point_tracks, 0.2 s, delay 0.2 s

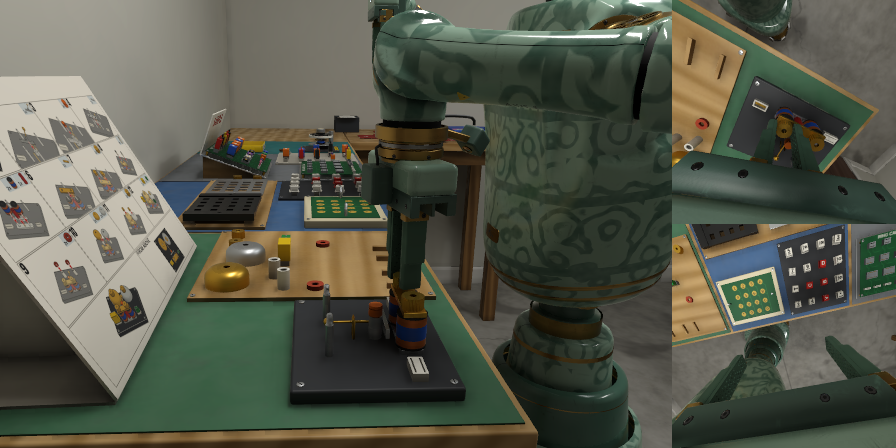R 92 -341 1094, -1 96 27, -6 -27 96, 110. L 71 50 556, -2 96 27, 30 26 -92, 21. Base. Camera 266, 1 -96 -27
0: (382.0, -6.8, 1.061)
1: (384.5, 55.3, 1.031)
2: (375.7, 57.3, 1.156)
10: (409.0, 156.0, 0.523)
11: (411.2, 277.7, 0.537)
12: (395.0, 264.2, 0.575)
base: (0.000, 0.000, 0.000)

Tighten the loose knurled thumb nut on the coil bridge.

0: (381.9, -6.8, 1.061)
1: (384.4, 55.3, 1.031)
2: (375.6, 57.3, 1.156)
10: (408.2, 156.4, 0.524)
11: (408.3, 277.3, 0.539)
12: (396.8, 265.3, 0.573)
